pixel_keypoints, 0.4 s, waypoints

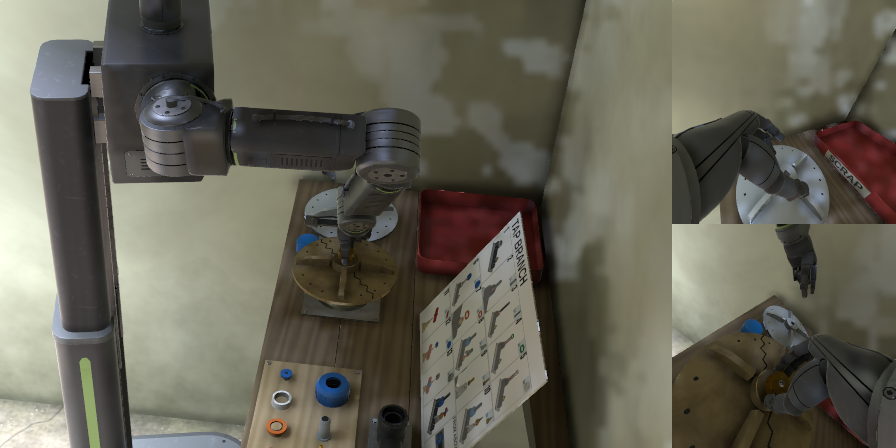R 19 51 1915, -6 79 60, 8 -60 80, 31, tips 13 14 105, 20 58 106, 5 58 105, -8 34 51, -18 33 46. L 0 -123 2078, 70 67 25, -26 56 -79, 42, tips 13 -2 105, 13 -77 105, 5 -36 62, -8 -34 55, -18 -33 50. Base. Camera 1279, 6 -80 -59

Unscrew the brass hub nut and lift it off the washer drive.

R513464499498544505520536492t499501500i500499499m500498500r500500505l500500504 L458351500494423499503398501t500500500i500500500m500499499r500500500l500500500 B500500500
